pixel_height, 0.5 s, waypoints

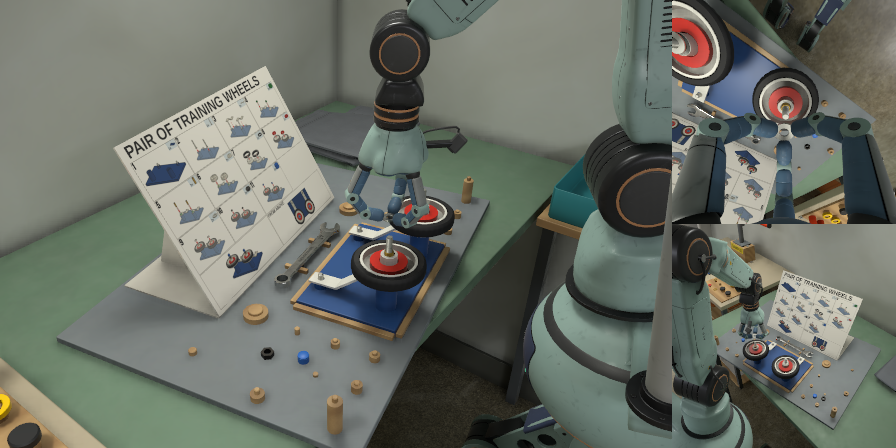R 80 459 748, 0 100 0, -37 0 -93, 18, tips 0 -16 132, 15 8 132, -15 9 132. Base. Camera 644, 0 53 85, 100 0 0

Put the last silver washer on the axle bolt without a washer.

R389223175500500500485t500503498i495497497m504498498 B500500500
